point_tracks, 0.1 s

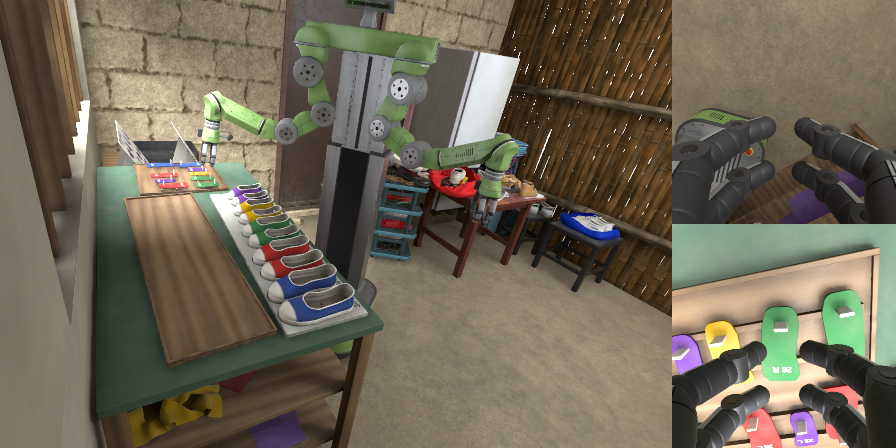R -556 -269 1590, -27 88 39, 33 46 -82, 23, tips 19 -20 147, 18 19 146, -18 19 146, -18 -19 146. L 504 -21 1297, -13 89 44, -10 43 -90, 12, tips 18 15 147, 18 -14 147, -18 -14 147, -18 14 147. Base. Camera 1420, 13 -89 -44
0: (209.9, 133.5, 1.543)
1: (206.0, 159.1, 1.607)
2: (206.5, 162.3, 1.572)
3: (0.019, -0.020, 0.147)
4: (0.018, 0.019, 0.146)
5: (-0.018, 0.019, 0.146)
6: (-0.018, -0.019, 0.146)
10: (488.7, 185.4, 1.244)
11: (479.2, 219.1, 1.283)
12: (476.9, 215.2, 1.312)
13: (0.018, 0.015, 0.147)
14: (0.018, -0.014, 0.147)
15: (-0.018, -0.014, 0.147)
16: (-0.018, 0.014, 0.147)
base: (0.000, 0.000, 0.000)

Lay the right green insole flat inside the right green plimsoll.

0: (209.6, 135.1, 1.547)
1: (205.7, 160.5, 1.611)
2: (206.1, 163.8, 1.576)
3: (0.019, -0.020, 0.146)
6: (-0.018, -0.020, 0.146)
10: (488.7, 185.4, 1.244)
11: (479.2, 219.1, 1.283)
12: (476.8, 215.2, 1.312)
15: (-0.018, -0.015, 0.147)
16: (-0.018, 0.015, 0.147)
